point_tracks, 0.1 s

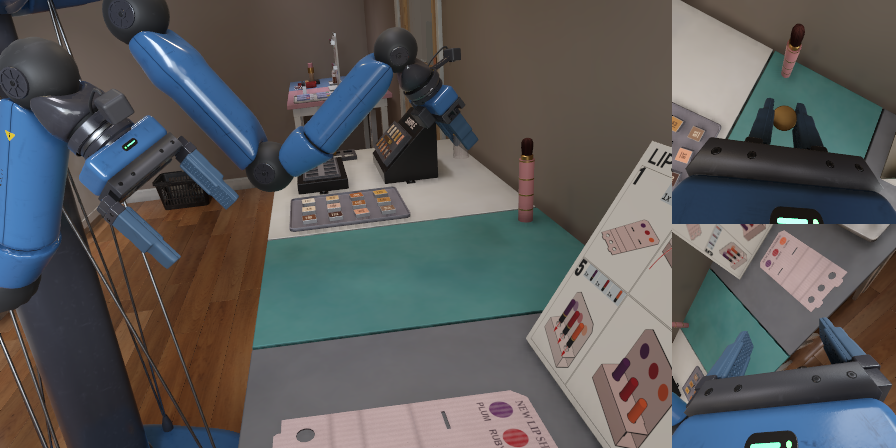R -155 0 598, 69 70 18, -48 63 -61, 94. L 246 -164 1027, 64 61 47, 36 30 -88, 29. Base. Camera 447, -11 -93 -36
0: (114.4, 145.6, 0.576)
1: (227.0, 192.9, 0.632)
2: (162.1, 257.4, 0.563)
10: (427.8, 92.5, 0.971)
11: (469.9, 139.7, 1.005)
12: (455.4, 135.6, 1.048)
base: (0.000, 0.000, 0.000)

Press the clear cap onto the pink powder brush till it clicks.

0: (114.1, 145.5, 0.576)
1: (226.7, 192.9, 0.632)
2: (161.8, 257.3, 0.563)
10: (450.0, 79.0, 0.974)
11: (486.1, 124.8, 1.024)
12: (479.6, 123.5, 1.042)
